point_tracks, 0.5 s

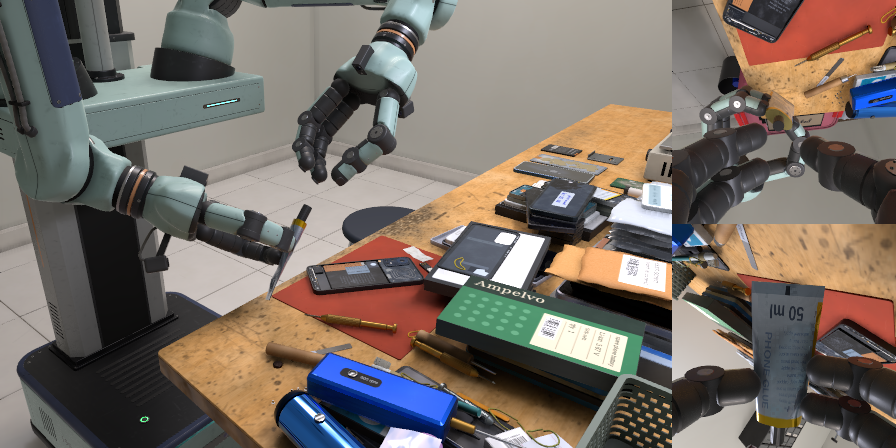R -59 28 690, 92 34 17, -21 11 97, 29, tips 0 -28 160, 15 25 160, -15 23 160. L -8 -75 703, -46 86 -21, 73 23 -64, 24, tips 0 24 177, 15 -22 178, -15 -23 178. Camera 399, 1 -91 -41
0: (194.9, 212.2, 0.670)
1: (290.7, 244.1, 0.666)
2: (285.5, 246.8, 0.714)
3: (0.000, -0.028, 0.160)
4: (0.015, 0.025, 0.160)
5: (-0.015, 0.023, 0.160)
10: (370.4, 87.2, 0.728)
11: (341.4, 167.0, 0.688)
12: (316.2, 161.4, 0.717)
13: (0.000, 0.024, 0.177)
14: (0.015, -0.022, 0.178)
15: (-0.015, -0.023, 0.178)

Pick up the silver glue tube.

0: (195.1, 212.5, 0.671)
1: (290.1, 244.8, 0.674)
2: (286.5, 246.7, 0.707)
3: (0.000, -0.017, 0.155)
4: (0.015, 0.017, 0.157)
5: (-0.015, 0.014, 0.156)
10: (363.6, 98.4, 0.724)
11: (334.0, 179.3, 0.684)
12: (309.0, 173.3, 0.713)
15: (-0.015, -0.023, 0.177)
